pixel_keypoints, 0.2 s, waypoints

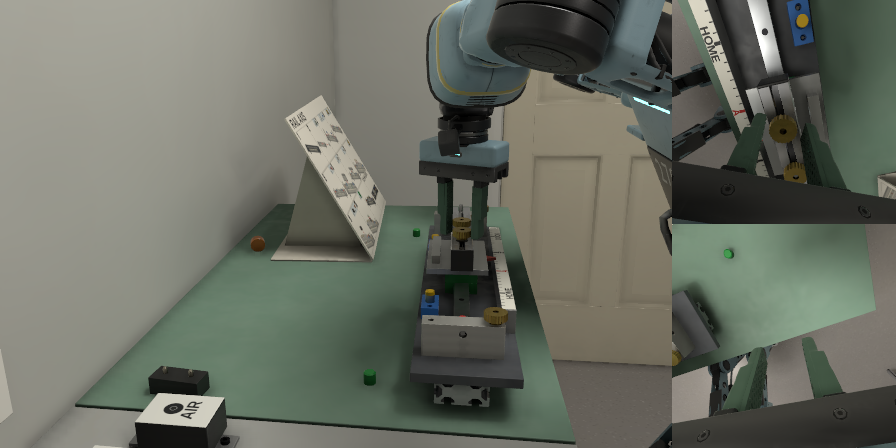R 292 -188 1315, 3 96 28, 29 -28 91, 36. L 175 4 907, 3 96 28, -81 -14 58, 36. Base. Camera 1268, -3 -96 -28

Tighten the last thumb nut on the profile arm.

R645269500 L626374501604500494644504508 B500500500
